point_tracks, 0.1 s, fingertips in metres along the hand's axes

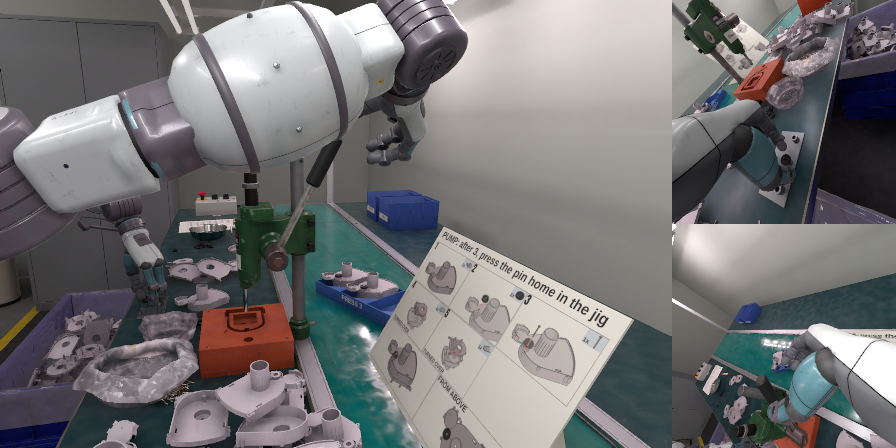R 31 -136 700, -64 26 72, 76 23 60, 72, tips 21 11 153, 30 104 155, 6 104 154. L -480 184 1106, -1 97 22, -82 -14 55, 16, tips 21 -32 153, 23 -84 155, 9 -55 93. Base. Camera 1231, 1 -97 -23
0: (412.2, 103.6, 0.614)
1: (332.1, 127.4, 0.672)
2: (374.8, 147.4, 0.728)
3 thumb: (0.021, 0.011, 0.153)
4 index: (0.030, 0.104, 0.155)
5 middle: (0.006, 0.104, 0.154)
10: (141.0, 250.3, 1.079)
11: (141.0, 294.3, 1.116)
12: (149.3, 297.6, 1.096)
13 thumb: (0.021, -0.032, 0.153)
14 index: (0.023, -0.084, 0.155)
15 middle: (0.009, -0.055, 0.093)
base: (0.000, 0.000, 0.000)

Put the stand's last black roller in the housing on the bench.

0: (412.3, 103.8, 0.614)
1: (332.3, 127.5, 0.672)
2: (374.9, 147.5, 0.728)
10: (141.0, 250.3, 1.079)
11: (141.5, 294.5, 1.115)
12: (148.8, 297.4, 1.097)
13 thumb: (0.021, -0.036, 0.153)
14 index: (0.023, -0.079, 0.155)
